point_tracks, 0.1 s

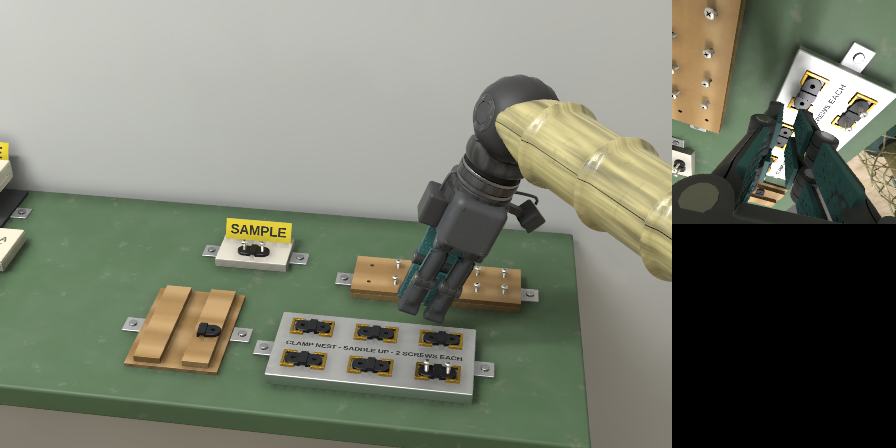R 97 79 1120, -35 78 51, -4 54 -84, 14. Camera 1533, 0 -84 -54
0: (469.7, 208.2, 1.058)
1: (423.4, 286.1, 1.134)
2: (424.4, 304.5, 1.105)

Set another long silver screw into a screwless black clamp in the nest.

0: (437.6, 178.7, 1.093)
1: (400.1, 262.0, 1.165)
2: (407.2, 279.4, 1.136)
